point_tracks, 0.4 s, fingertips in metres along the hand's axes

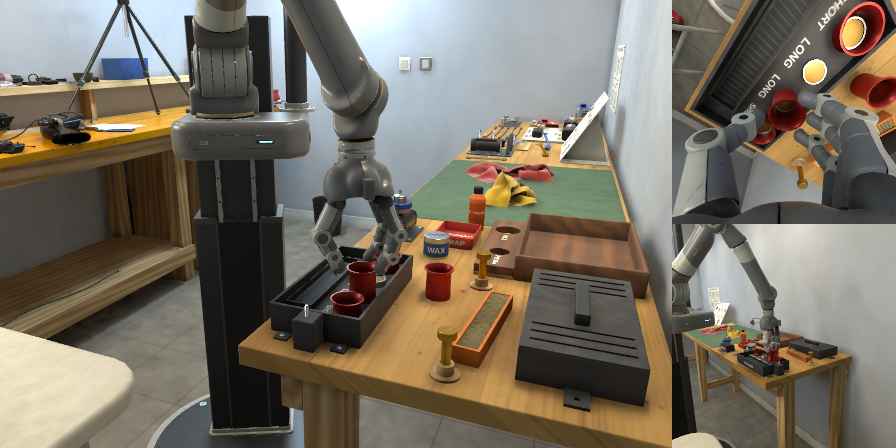R 41 59 915, 4 95 31, 96 -12 25, 57, tips 0 -39 176, 30 26 178, 0 41 178, -30 26 177. Base. Camera 440, 0 -95 -30
0: (356.8, 189.5, 0.878)
1: (337.2, 260.9, 0.906)
2: (379.9, 254.7, 0.925)
3 thumb: (0.000, -0.039, 0.176)
4 index: (0.030, 0.026, 0.178)
5 middle: (0.000, 0.041, 0.178)
6 ring: (-0.030, 0.026, 0.177)
base: (0.000, 0.000, 0.000)

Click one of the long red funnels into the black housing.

0: (336.7, 185.1, 0.866)
1: (315.2, 257.8, 0.893)
2: (363.4, 250.9, 0.914)
3 thumb: (0.000, -0.045, 0.176)
4 index: (0.030, 0.042, 0.178)
5 middle: (0.000, 0.043, 0.178)
6 ring: (-0.030, 0.042, 0.177)
